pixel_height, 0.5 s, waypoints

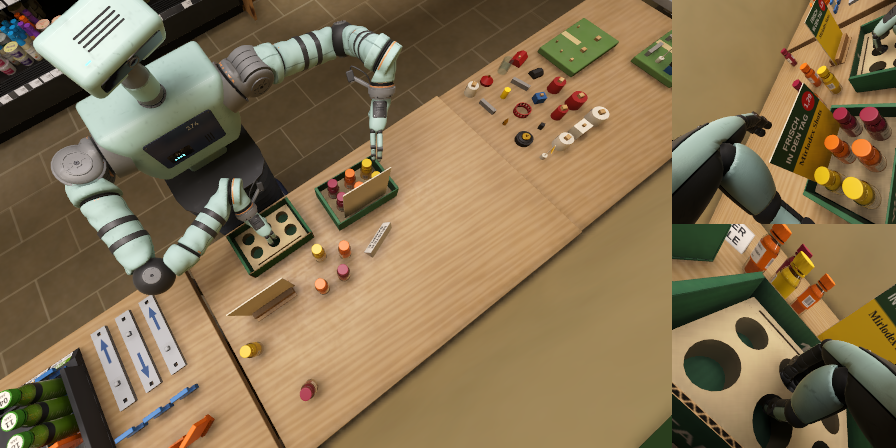R -270 929 282, 2 100 -4, 59 -5 -81, 8, tips 13 28 104, 19 49 105, 3 49 105. L 61 713 489, 0 100 0, 0 0 100, 81, tips 13 31 89, 18 -110 90, 3 -111 91. Base. Camera 956, -6 95 32, 100 6 0

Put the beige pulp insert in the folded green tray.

R270234024500500500498t500500500i500500500m500500500 L373137243t500500500i501500500m500500500 B500500500
